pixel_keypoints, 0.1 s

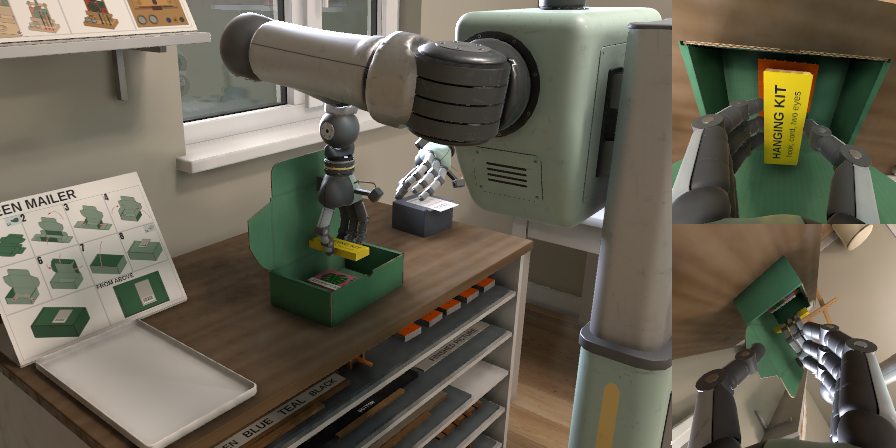R 163 -75 1487, -57 67 -47, 50 -18 -85, 43, tips 0 -31 145, 23 30 147, 0 30 147, -23 30 147. L 6 38 1342, 0 94 33, -63 26 -74, 40, tips 0 29 145, 23 -29 147, 0 -29 147, -23 -29 146. Base. Camera 1382, -1 -94 -34

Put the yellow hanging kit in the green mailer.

R598398500t500500500i500499500m500499500r500500500 L502451504495541508508532500t500488496i500507499m500507499r500507499 B500500500
